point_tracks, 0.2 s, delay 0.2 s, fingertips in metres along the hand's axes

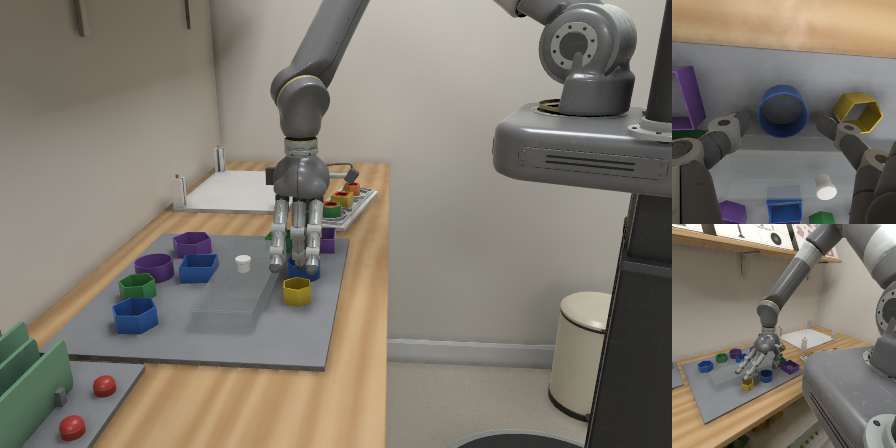R -61 44 1052, 0 95 30, -7 30 -95, 71, tips 0 -48 176, 30 125 157, 0 46 178, -30 125 157. Camera 472, -1 -94 -35
0: (301.1, 183.9, 1.016)
1: (305.6, 238.5, 1.095)
2: (299.2, 255.2, 1.009)
3 thumb: (0.000, -0.048, 0.176)
4 index: (0.030, 0.125, 0.157)
5 middle: (0.000, 0.046, 0.178)
6 ring: (-0.030, 0.125, 0.157)

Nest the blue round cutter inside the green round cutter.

0: (301.8, 196.2, 1.023)
1: (306.1, 249.6, 1.103)
2: (299.7, 267.0, 1.016)
3 thumb: (0.000, -0.049, 0.176)
4 index: (0.030, 0.124, 0.157)
